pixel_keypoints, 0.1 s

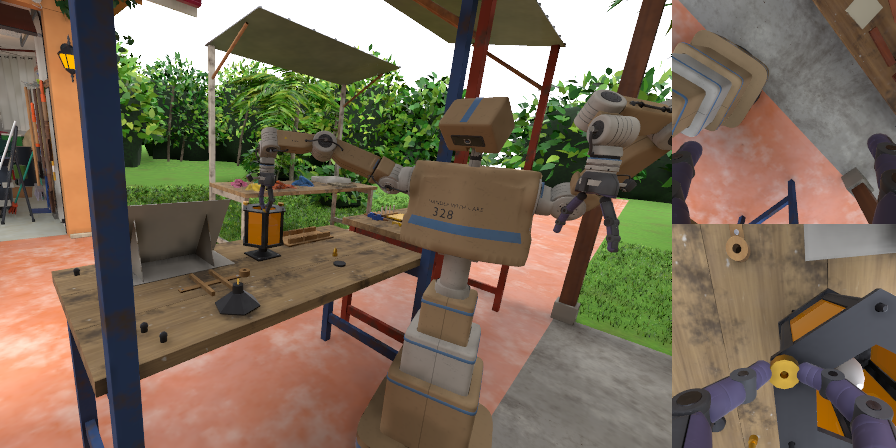R -289 -65 1312, -9 97 24, -62 -24 74, 18, tips 0 -17 145, 0 17 146. L 575 27 744, -9 97 24, 11 25 -96, 126, tips 0 75 146, 0 -74 147. Base. Camera 515, 9 -97 -24

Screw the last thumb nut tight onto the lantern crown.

R430431500430475504428473496t500519491i500472486 L758440500t500500500 B500500500
